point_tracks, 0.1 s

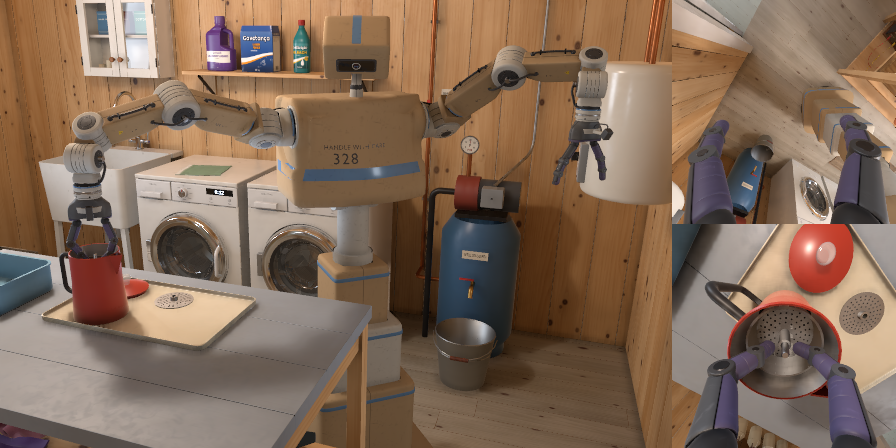R -561 79 1416, -2 95 30, 94 -9 34, 20, tips 0 -19 146, 0 18 147. L 632 -121 1577, 0 95 30, -94 10 -33, 126, tips 0 75 146, 0 -74 147. Camera 649, 1 -95 -30
0: (88.6, 207.5, 1.380)
1: (84.6, 258.0, 1.409)
2: (103.2, 256.1, 1.423)
3: (0.000, -0.019, 0.146)
4: (0.000, 0.018, 0.147)
10: (584.8, 130.1, 1.541)
11: (555.9, 178.5, 1.553)
12: (601.2, 174.3, 1.601)
13: (0.000, 0.075, 0.146)
14: (0.000, -0.074, 0.147)

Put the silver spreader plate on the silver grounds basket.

0: (88.9, 192.0, 1.371)
1: (82.6, 243.3, 1.399)
2: (105.8, 241.2, 1.415)
3: (0.000, -0.024, 0.146)
4: (0.000, 0.023, 0.147)
10: (584.9, 130.1, 1.541)
11: (556.0, 178.5, 1.553)
12: (601.3, 174.3, 1.602)
